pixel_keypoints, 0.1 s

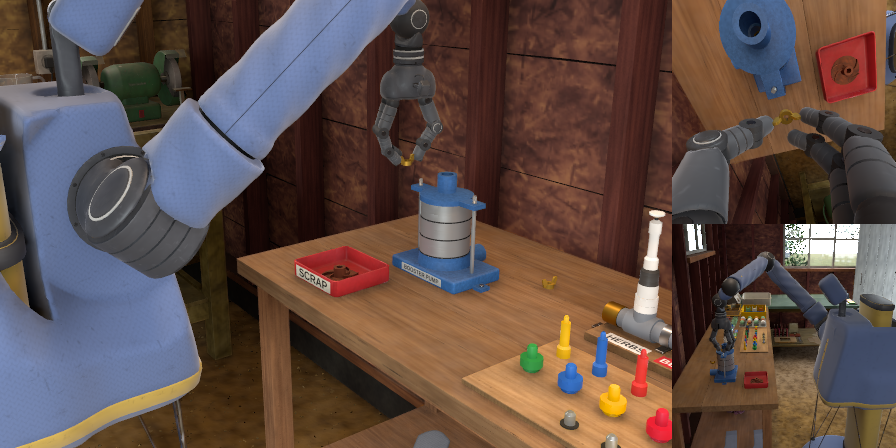R 144 -146 1559, 1 94 33, -96 10 -24, 24, tips 0 -24 176, 15 28 179, -15 16 175. Base. Camera 594, -2 -95 -32

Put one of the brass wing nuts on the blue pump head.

R581289485586378484573379486t500509497i500486496m500500500
